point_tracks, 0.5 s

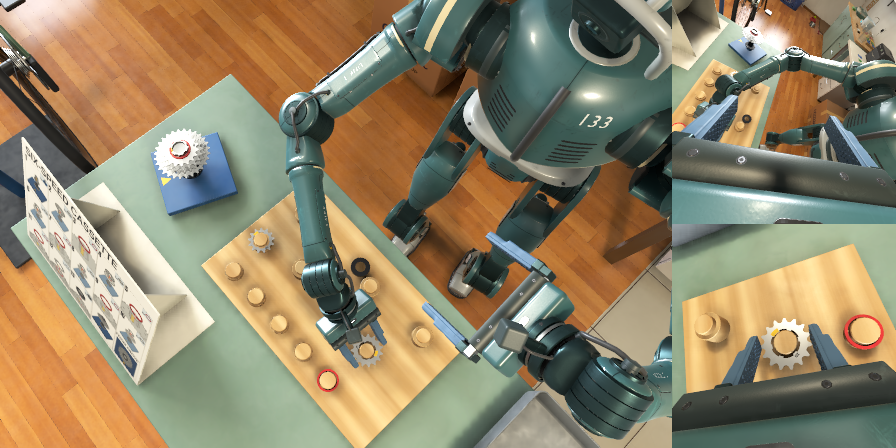R 61 249 1012, 40 73 55, -79 58 -20, 61. L 163 68 651, -50 -49 72, 67 -74 -5, 110. Base. Camera 1084, 2 -32 -95
0: (342.0, 309.7, 0.947)
1: (381.7, 335.9, 1.020)
2: (350.1, 361.6, 1.004)
10: (536.8, 337.4, 0.565)
11: (498.3, 238.2, 0.648)
12: (429.0, 313.7, 0.654)
base: (0.000, 0.000, 0.000)

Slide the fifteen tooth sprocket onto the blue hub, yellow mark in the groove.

0: (339.2, 285.0, 0.901)
1: (372.4, 325.5, 0.967)
2: (338.7, 340.6, 0.958)
10: (537.0, 337.3, 0.565)
11: (498.4, 238.1, 0.648)
12: (429.1, 313.6, 0.654)
